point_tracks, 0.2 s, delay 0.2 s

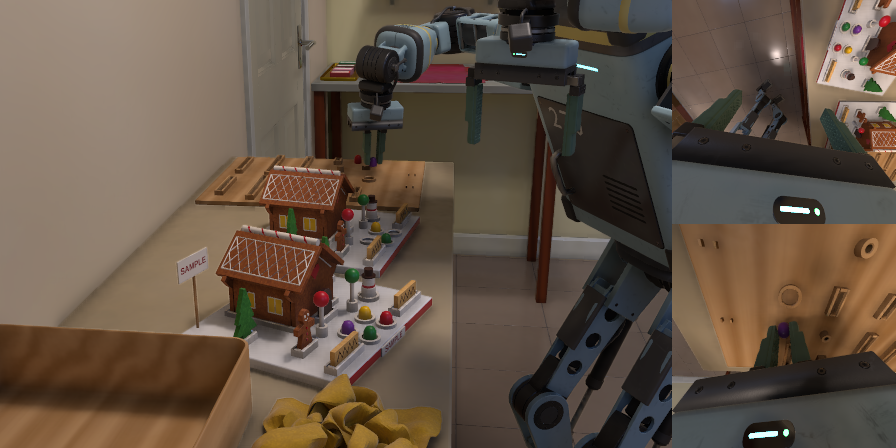R 81 -144 1723, -2 89 46, -98 7 -19, 16. L 228 -105 979, 1 94 34, -85 -17 50, 110. Base. Camera 501, -1 -94 -34
0: (374.6, 104.3, 1.668)
1: (380.2, 156.6, 1.726)
2: (364.0, 157.5, 1.720)
10: (526.1, 39.2, 0.938)
11: (469.9, 132.2, 1.011)
12: (571.7, 144.5, 0.947)
base: (0.000, 0.000, 0.000)

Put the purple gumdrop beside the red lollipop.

0: (374.6, 101.8, 1.573)
1: (378.9, 156.9, 1.634)
2: (363.5, 158.6, 1.623)
10: (525.8, 39.5, 0.938)
11: (469.6, 132.4, 1.011)
12: (571.4, 144.7, 0.946)
